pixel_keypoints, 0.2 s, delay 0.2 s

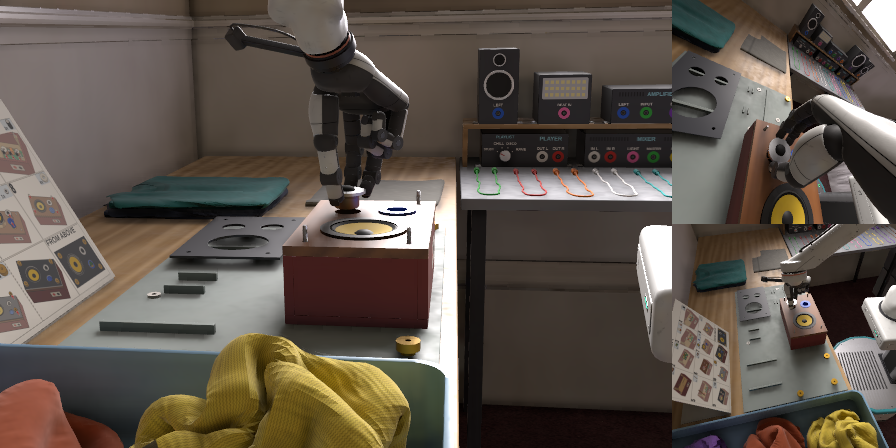R 16 -53 1122, 2 97 24, 48 -22 85, 43, tips 22 33 177, 34 98 178, 9 97 178, -15 61 79, -32 60 72. Base. Camera 347, -2 -97 -23

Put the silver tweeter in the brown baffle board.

R510317500503451506519442494t503523494i498488497m500489496r500500500l501499500 B500500500
